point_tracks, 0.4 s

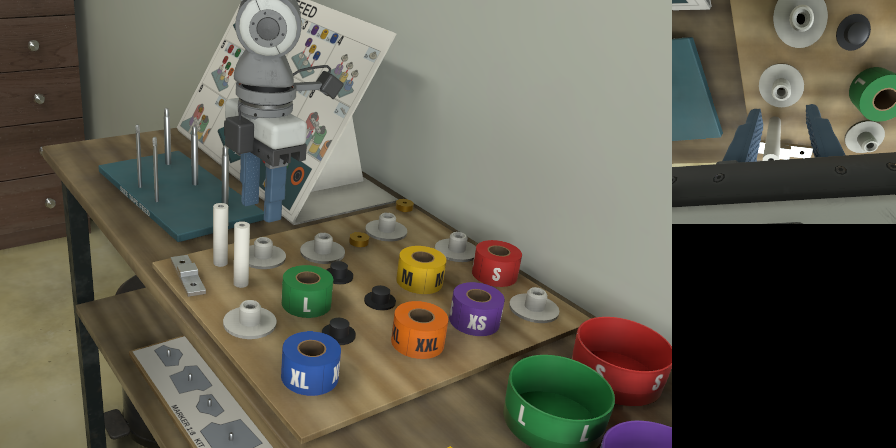R -92 -26 947, -8 89 45, 60 40 -69, 42. Camera 1319, 7 -89 -45
0: (264.3, 109.3, 0.893)
1: (247.4, 192.8, 0.968)
2: (274.0, 211.8, 0.926)

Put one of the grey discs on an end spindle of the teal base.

0: (266.6, 126.2, 0.909)
1: (250.0, 207.1, 0.984)
2: (276.4, 226.4, 0.941)
